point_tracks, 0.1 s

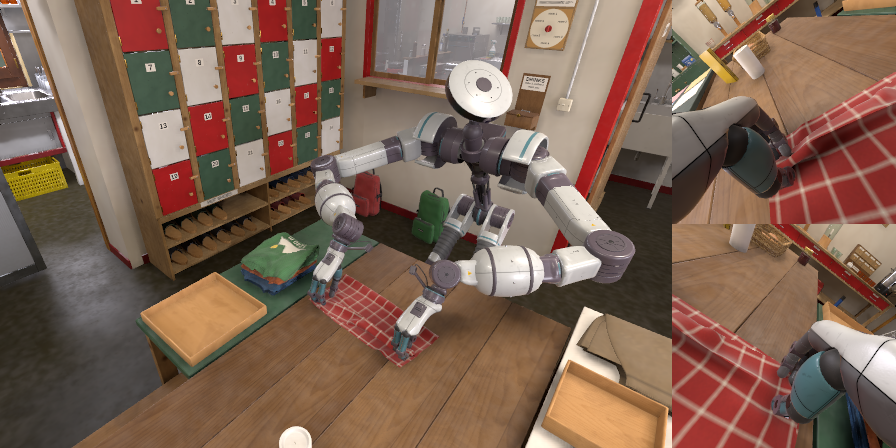R -32 252 1309, -5 88 48, -68 32 -66, 29, tips 21 33 153, 30 82 154, 6 82 154. L 207 367 1123, -5 88 48, 67 -33 66, 18, tips 22 -40 152, 30 -77 154, 6 -79 153. Base. Camera 902, 2 -86 -51
0: (327.0, 267.0, 1.251)
1: (330.5, 292.1, 1.325)
2: (320.8, 298.5, 1.293)
3: (0.021, 0.033, 0.153)
4: (0.030, 0.082, 0.154)
5: (0.006, 0.082, 0.154)
10: (410.1, 315.6, 1.065)
11: (407.8, 342.6, 1.135)
12: (400.8, 349.5, 1.110)
13: (0.022, -0.040, 0.152)
14: (0.030, -0.077, 0.154)
15: (0.006, -0.079, 0.153)
base: (0.000, 0.000, 0.000)

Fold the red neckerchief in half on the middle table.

0: (327.0, 265.6, 1.249)
1: (330.7, 290.8, 1.323)
2: (320.5, 297.4, 1.289)
3: (0.021, 0.030, 0.154)
4: (0.030, 0.083, 0.155)
5: (0.006, 0.083, 0.154)
10: (410.5, 313.4, 1.061)
11: (408.4, 340.4, 1.132)
12: (400.8, 347.8, 1.105)
13: (0.022, -0.037, 0.153)
14: (0.030, -0.078, 0.154)
15: (0.006, -0.079, 0.154)
